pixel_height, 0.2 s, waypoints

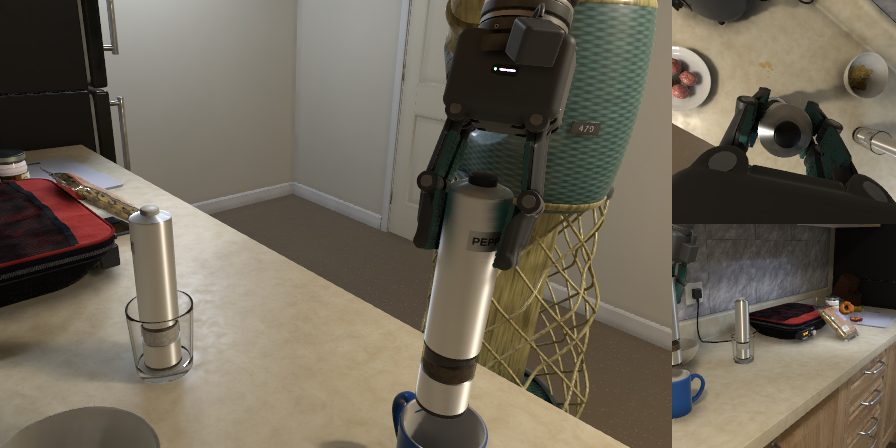R 110 148 352, -17 94 -31, -88 -1 48, 46. Camera 434, 2 38 92, 100 -5 0

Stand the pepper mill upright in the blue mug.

R470260263500500500490
